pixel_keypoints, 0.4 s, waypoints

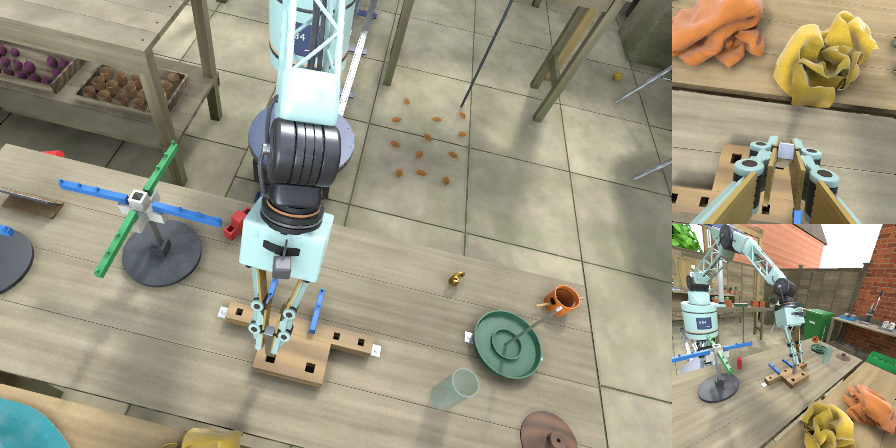R -113 193 724, -20 85 49, -97 -25 2, 15. Base. Camera 1679, 12 -54 -83

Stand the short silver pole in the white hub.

R385469457385565461374560461 B500500500
